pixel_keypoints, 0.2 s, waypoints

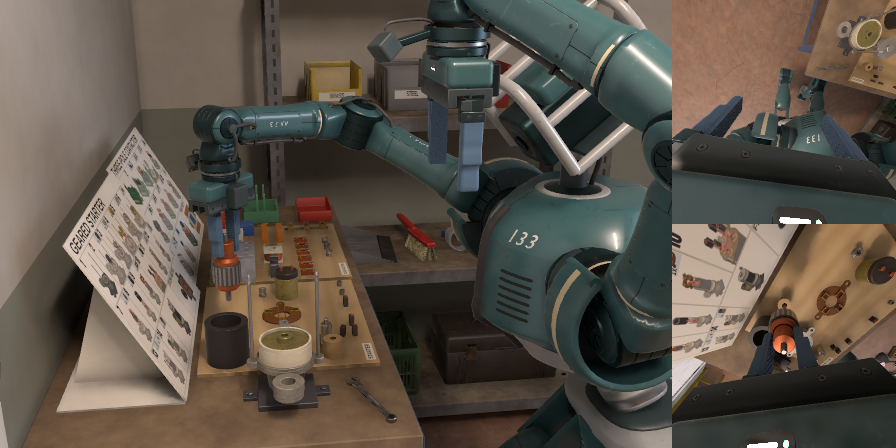R -188 39 1301, 2 95 31, 58 -27 77, 27. L 128 -65 848, 1 95 32, -14 -31 94, 110. Base. Camera 625, -1 -95 -32

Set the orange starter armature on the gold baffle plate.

R393402468389512470405502467 L618248500599392500632434500 B500500500
